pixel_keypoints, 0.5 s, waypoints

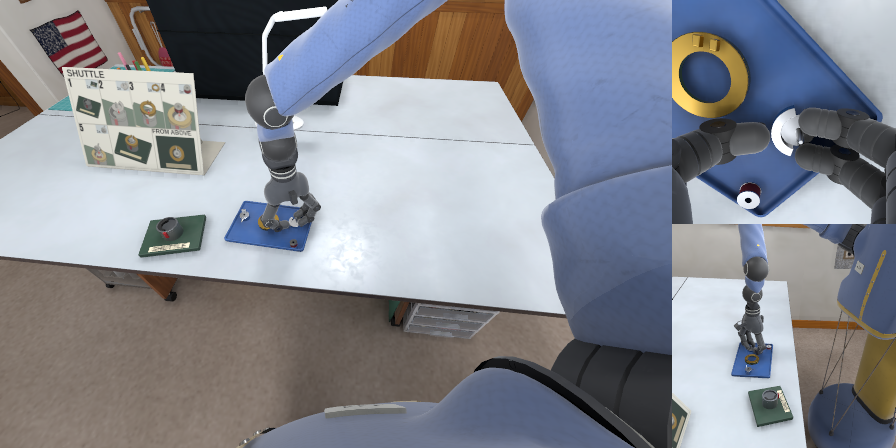R -121 -1 788, 0 64 77, 87 -38 32, 20, tips 0 -22 159, 15 20 160, -15 20 160. Base. Camera 612, 0 -64 -77

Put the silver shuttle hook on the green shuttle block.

R451452500453500504460496496t500508498i500494500m500494500 B500500500
